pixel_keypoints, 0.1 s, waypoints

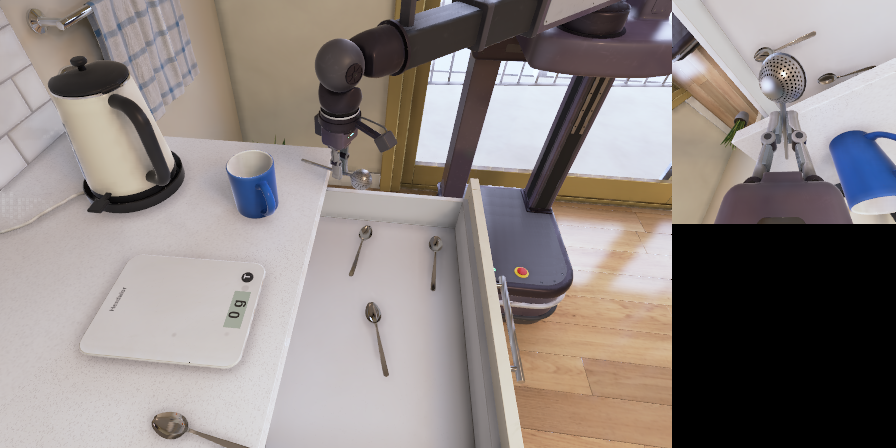R 7 -97 737, 1 70 72, -57 59 -57, 4. Camera 1415, -1 -70 -71

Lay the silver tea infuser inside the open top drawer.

R533354449534440451526447457
